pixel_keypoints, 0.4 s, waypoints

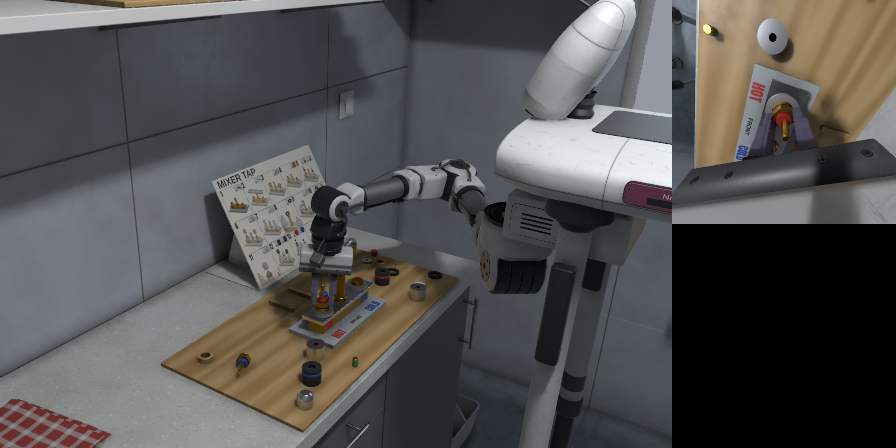R -29 164 1431, -8 92 38, -100 -8 -3, 25. Base. Camera 801, 3 -92 -39

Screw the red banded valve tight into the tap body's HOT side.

R490537499487614493483607504 B500500500
